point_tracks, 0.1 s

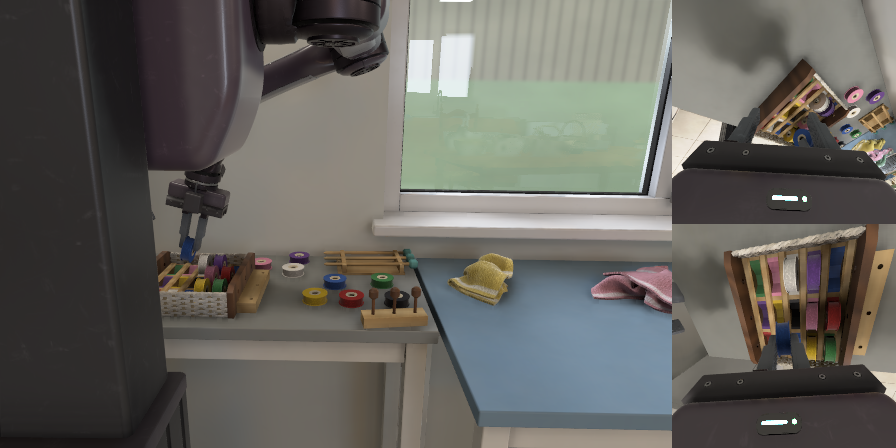R -296 38 950, -25 93 26, 97 25 5, 17. L -434 -3 995, 37 91 18, 76 -41 51, 68. Camera 411, 1 -96 -27
0: (199.9, 185.7, 0.919)
1: (180.5, 239.7, 0.949)
2: (198.6, 244.1, 0.951)
10: (105.8, 169.2, 0.973)
11: (151.3, 213.5, 1.018)
12: (110.7, 230.3, 0.973)

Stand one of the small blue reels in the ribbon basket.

0: (194.2, 186.0, 0.905)
1: (182.6, 242.9, 0.936)
2: (192.7, 244.8, 0.937)
10: (98.6, 169.1, 0.962)
11: (145.9, 213.1, 1.003)
12: (104.4, 230.8, 0.970)
